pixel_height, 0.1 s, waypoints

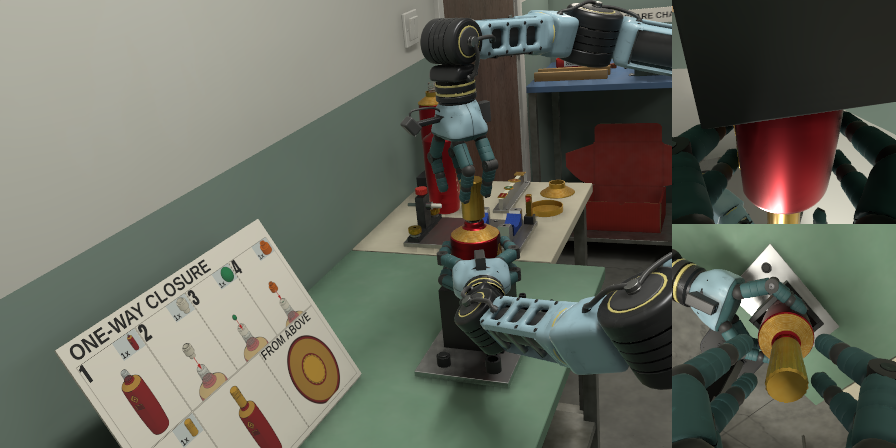R 144 392 1143, 0 100 0, -38 0 93, 48, tips 19 -32 131, 19 32 131, -19 32 132, -19 -32 131. L 156 512 1145, 10 0 99, -99 0 10, 74, tips 18 46 131, 19 -44 131, -19 -44 131, -19 45 131. Base. Camera 673, -5 35 94, 99 14 0

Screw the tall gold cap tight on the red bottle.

R466185282499458500499t500499500i500500500m500500500r500500500 L479254162499501499486t500471496i500540491m500541490r500458491 B501500500
